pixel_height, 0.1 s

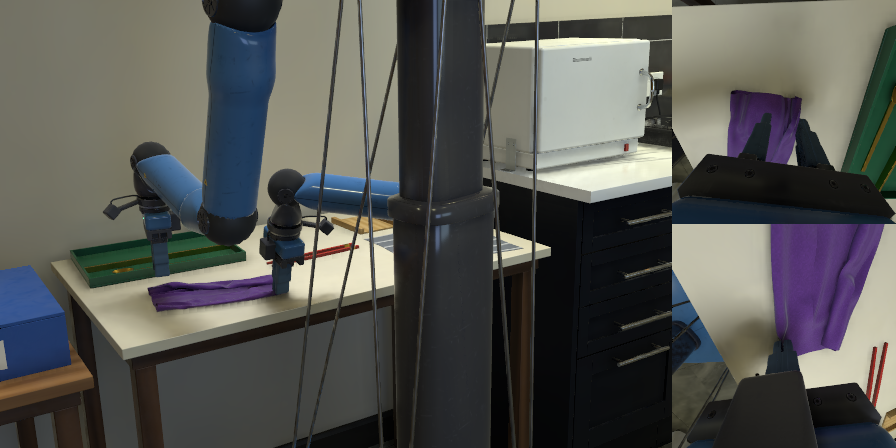R -133 547 1556, -12 97 22, -47 -26 84, 2. L -378 502 1568, -1 100 2, -30 -3 95, 36. Base. Camera 568, -1 26 97, 100 4 0

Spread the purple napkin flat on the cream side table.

R280285021500500500498 L166274063498505500500 B500500500
